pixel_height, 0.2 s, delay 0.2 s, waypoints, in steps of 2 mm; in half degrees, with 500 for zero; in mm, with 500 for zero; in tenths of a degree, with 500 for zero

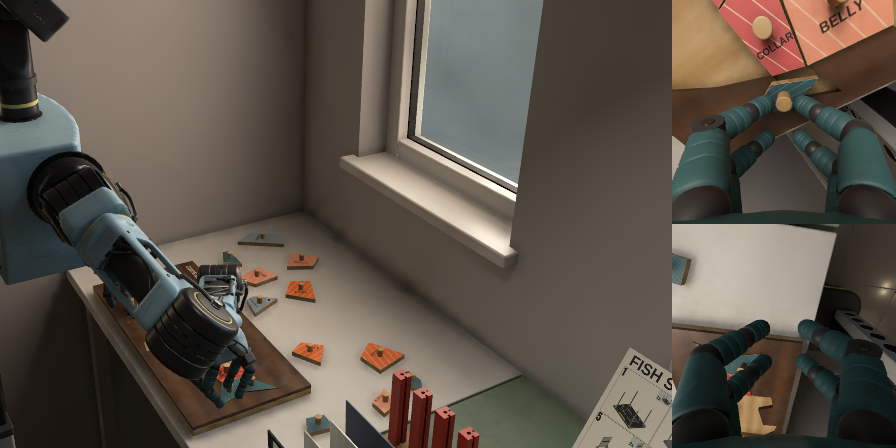R -172 925 1188, 0 100 0, -76 0 -65, 23, tips 19 -20 131, 19 20 131, -19 20 131, -19 -20 131. L -455 998 1610, 0 100 0, 2 0 -100, 17, tips 19 16 131, 19 -17 131, -19 -17 131, -19 17 131. Base. Camera 1872, 1 44 90, 100 -3 0

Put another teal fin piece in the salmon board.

R222390474500500499499i500500500m500500500r500500500 L121298436500500499487t500493500i500507500m500506500r500494500 B500500500
